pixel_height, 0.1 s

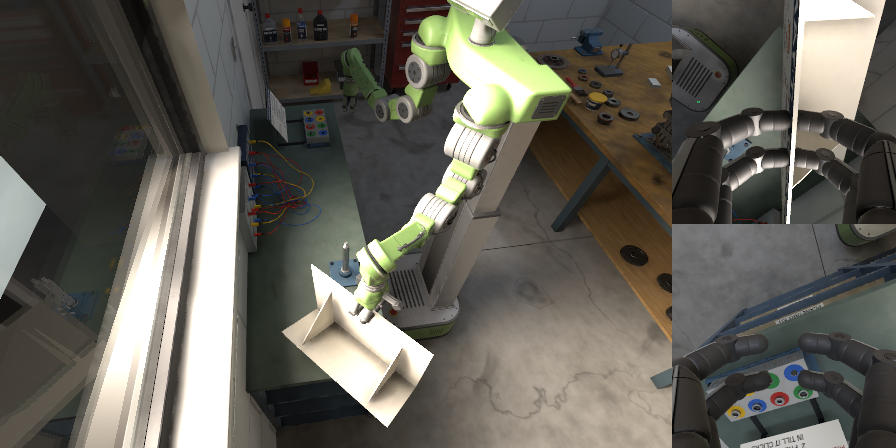R 64 1049 1578, 0 100 0, -22 0 -98, 23, tips 18 -19 130, 18 19 130, -18 19 131, -18 -19 131. L 87 950 456, 0 100 0, -65 -1 -76, 0, tips 18 13 129, 18 -2 128, -18 -2 129, -18 13 129. Base. Camera 1250, -1 78 63, 100 1 0

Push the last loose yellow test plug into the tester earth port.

R349108200500500500501t500501500i500500500m500500500r500499500 L351302308500513500500t500489493i500516486m500517486r500482487 B500500500
